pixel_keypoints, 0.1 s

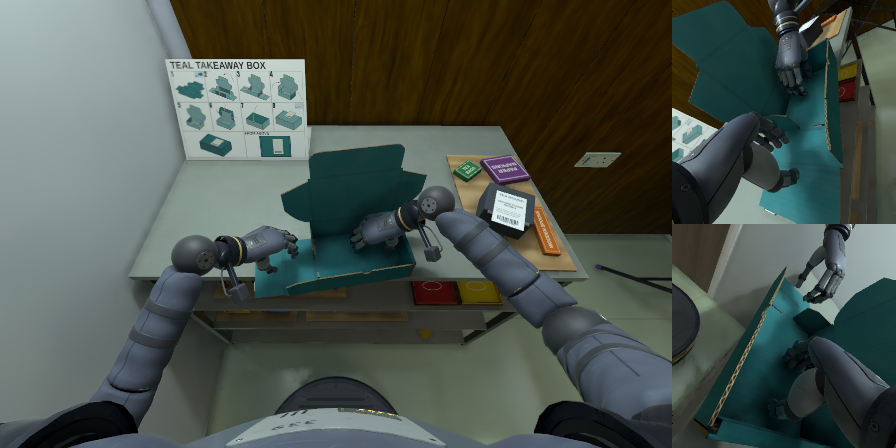R 98 66 720, -1 48 88, -100 2 -3, 61, tips 15 9 124, 19 87 125, 4 84 125, -13 85 122, -27 87 109. L -128 89 661, 15 47 87, -75 63 -21, 41, tips 15 -19 125, 21 -74 126, 4 -74 125, -13 -75 122, -28 -77 109. Base. Head 0 54. Camera 1438, 0 -59 -81

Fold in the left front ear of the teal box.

R543509514550539511523541512t500502501i501497501m500499500r500500500l500500500 L411536447420582451444555453t500500500i500500500m500500500r500500500l500501500 B500500500
